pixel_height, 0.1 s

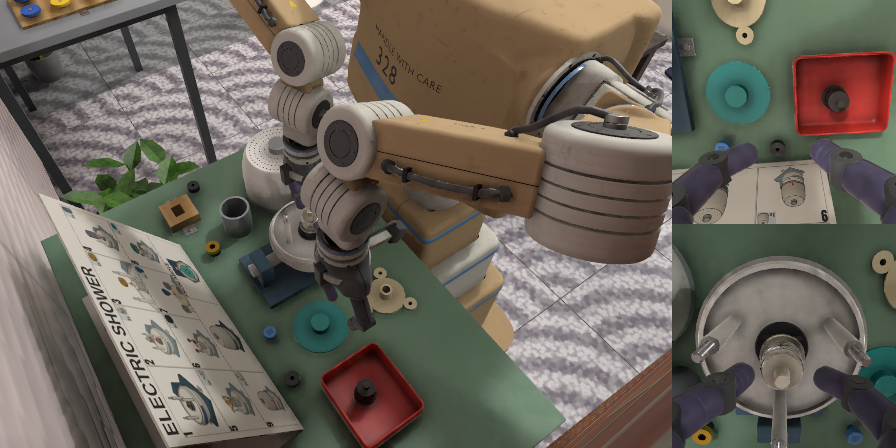R -47 703 545, 0 100 0, 55 0 -83, 38, tips 0 -28 146, 0 27 146. L 8 645 337, 0 100 0, 56 0 -83, 34, tips 0 26 146, 0 -25 146. Base. Camera 831, 0 80 60, 100 0 0

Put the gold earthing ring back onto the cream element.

R308201156500500500499t500501500i500500500 L341306186500500500501t500500500i500500500
